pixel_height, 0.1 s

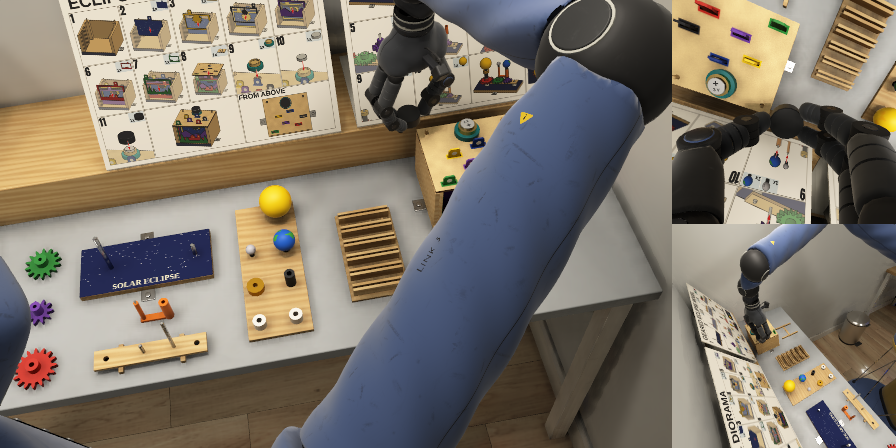R 66 908 882, -1 100 0, -90 -1 -44, 31, tips 0 -26 176, 15 26 178, -15 28 178. Base. Camera 1096, -5 81 58, 100 6 0

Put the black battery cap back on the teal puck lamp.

R436105188501481500485t500508498i500493498m500493498 B500500500
